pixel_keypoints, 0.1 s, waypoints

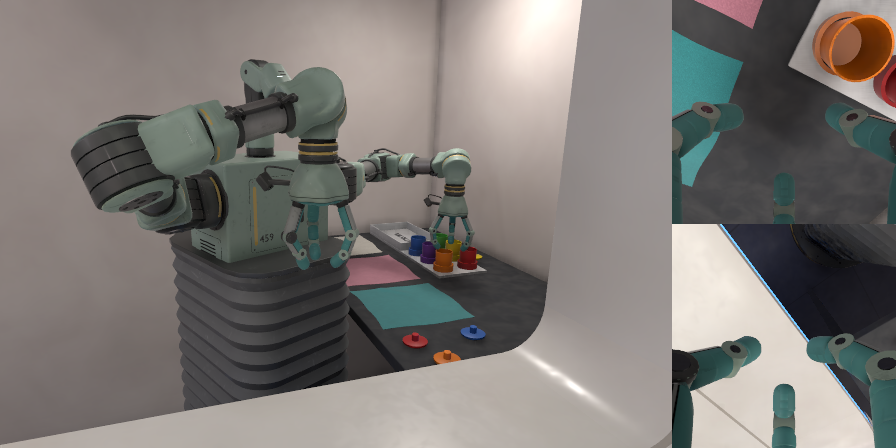R -28 51 735, -1 97 24, 74 -16 65, 39, tips 0 -28 146, 24 14 146, -24 14 146. L 345 59 1403, -1 97 24, 26 -23 94, 69, tips 0 43 147, 36 -21 146, -37 -21 146. Base. Camera 1396, 1 -97 -24

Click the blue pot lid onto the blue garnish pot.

R481435500467553500495541500t500500500i500500500m500500500 L623482426620537432618552422t500500500i500499500m500500500 B500500500
